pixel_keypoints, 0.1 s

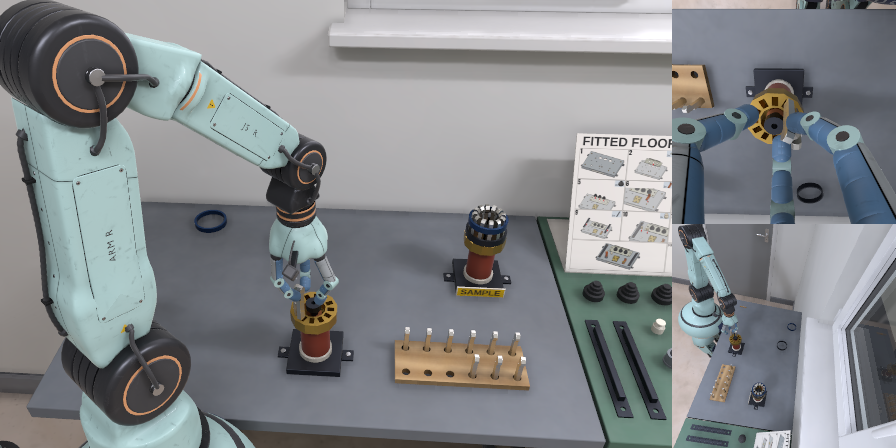R -56 108 985, 2 80 60, -83 -32 46, 24, tips 0 -34 147, 12 4 148, -14 5 149. Base. Camera 1755, -1 -79 -62

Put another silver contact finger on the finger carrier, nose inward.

R463511502474601506460590500t500500500i492499497m507498497 B500500500
